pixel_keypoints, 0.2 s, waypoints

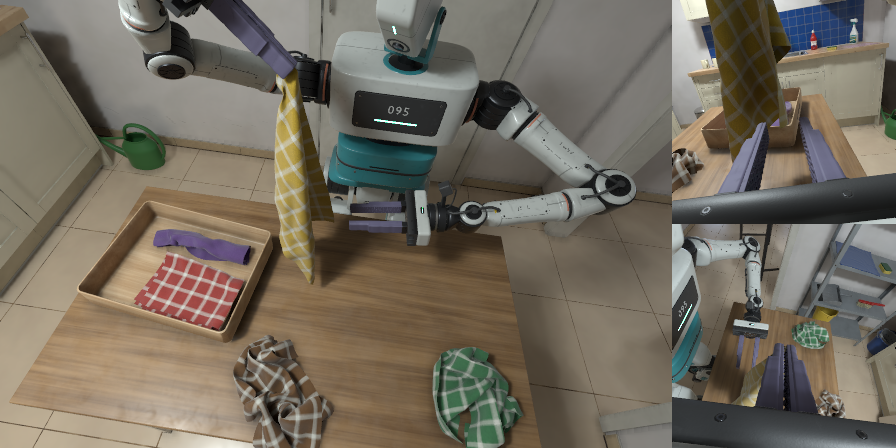R -71 -219 468, 70 58 42, -16 70 -70, 3. L 44 -17 795, -99 -1 11, 7 -80 60, 40. Base. Camera 800, 6 -59 -80

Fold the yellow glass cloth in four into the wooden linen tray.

R374150500450258497446265503 L563488502513475499511501504 B500500500
